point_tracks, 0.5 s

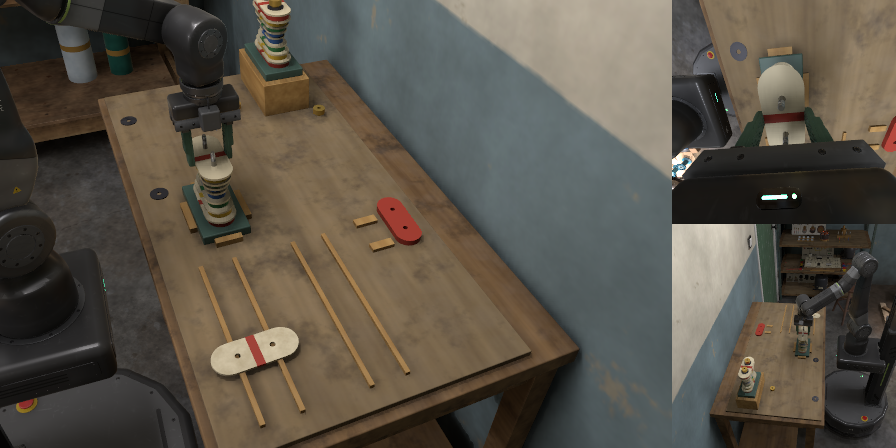R -224 -124 1135, -4 74 67, 92 -24 32, 56. Camera 823, 4 -74 -67
0: (201.9, 94.0, 1.055)
1: (187.2, 157.8, 1.123)
2: (229.3, 149.0, 1.148)

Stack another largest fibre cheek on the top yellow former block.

0: (202.0, 94.7, 1.056)
1: (183.2, 159.2, 1.121)
2: (233.0, 149.0, 1.151)
